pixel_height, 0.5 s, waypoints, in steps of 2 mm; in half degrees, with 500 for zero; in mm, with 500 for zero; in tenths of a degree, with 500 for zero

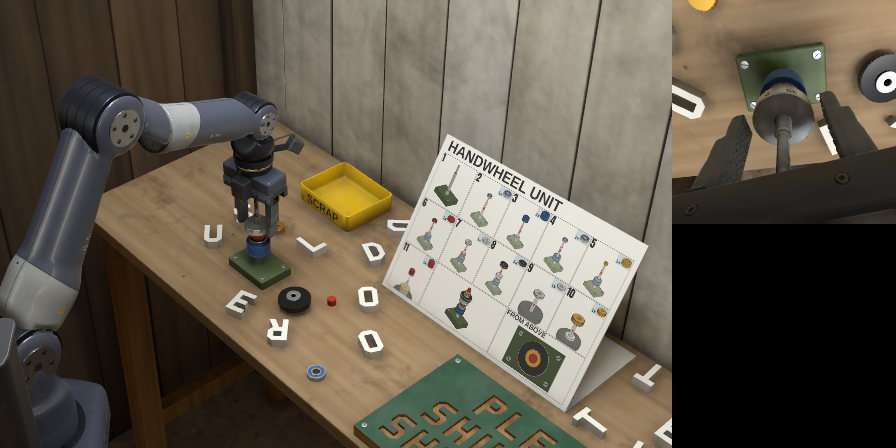R -140 1220 1572, 0 100 0, 77 0 -63, 59. Base. Camera 2153, 0 61 79, 100 0 0

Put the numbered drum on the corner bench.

R256221466500500500460 B500500500
